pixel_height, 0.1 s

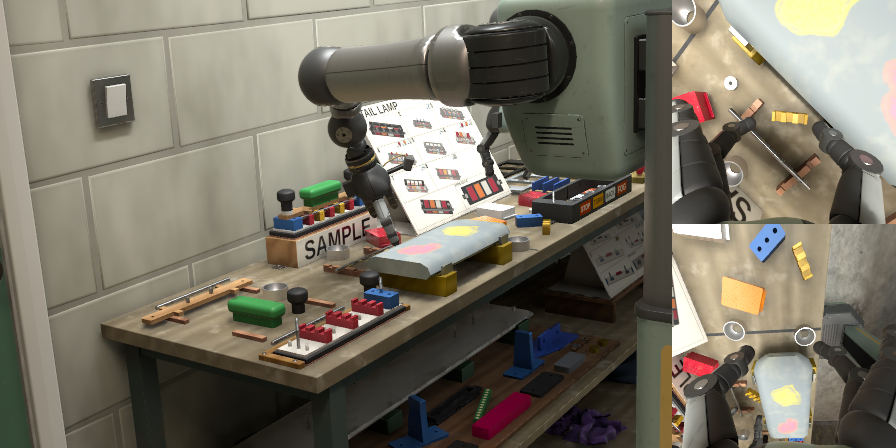R 342 428 2059, -1 100 0, 80 1 -59, 68, tips 0 -44 145, 23 102 129, 0 42 146, -23 103 129. L 80 507 1920, 33 94 14, 5 13 -99, 66, tips 0 43 145, 23 -100 131, 0 -41 147, -23 -99 132. Base. Camera 585, -2 25 97, 100 6 0

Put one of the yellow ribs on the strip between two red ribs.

R507170156500500500501t500500500i500500501m500501500r500500499 L391234067500501499501t500500500i500497497m500499500r500496495 B500500500
